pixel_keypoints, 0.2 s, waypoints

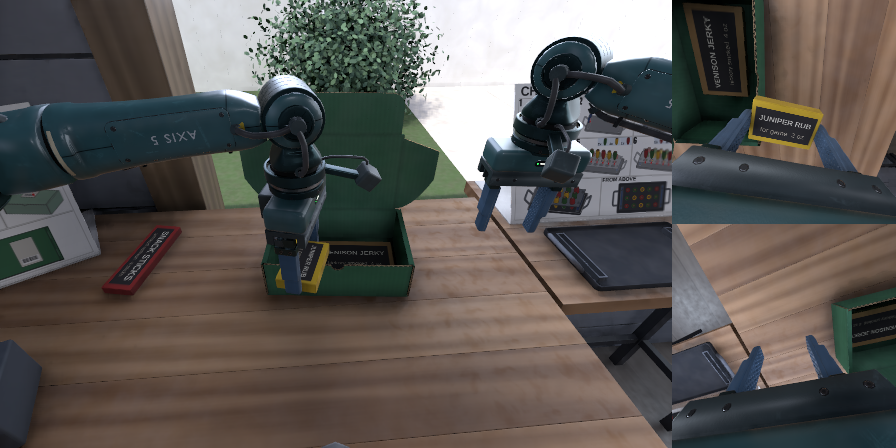R 249 -3 473, 0 79 62, -100 -3 3, 60. L -47 51 458, 0 79 61, -19 60 -78, 84. Base. Camera 451, 0 -79 -61

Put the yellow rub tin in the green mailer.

R700381501 L459408631460539633469485596 B500500500
